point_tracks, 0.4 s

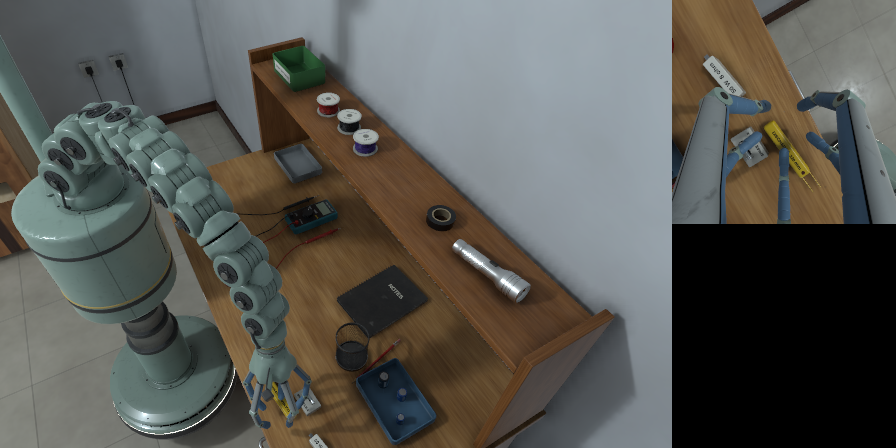R -127 418 1054, 3 85 52, -60 -40 69, 65, tips 0 -39 192, 37 -12 192, 23 32 191, -23 31 191, -37 -12 192. Camera 1861, 0 -69 -72
0: (273.3, 372.7, 0.992)
1: (288.6, 422.7, 1.025)
2: (269.0, 396.9, 1.084)
3: (0.000, -0.039, 0.192)
4: (0.037, -0.012, 0.192)
5: (0.023, 0.032, 0.191)
6: (-0.023, 0.031, 0.191)
7: (-0.037, -0.012, 0.192)

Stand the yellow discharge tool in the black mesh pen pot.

0: (273.2, 375.5, 1.005)
1: (288.1, 424.9, 1.038)
2: (269.0, 399.1, 1.098)
4: (0.037, -0.013, 0.192)
6: (-0.023, 0.032, 0.191)
7: (-0.037, -0.013, 0.192)
